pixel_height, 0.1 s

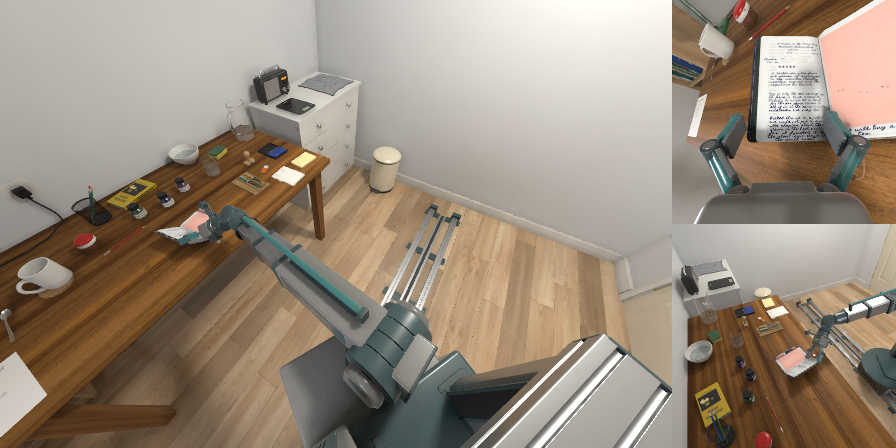R -563 719 514, -86 51 -6, 30 60 74, 94. Base. Camera 771, 0 77 63, 100 0 0

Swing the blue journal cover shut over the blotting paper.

R194235056476501509491 B500500500
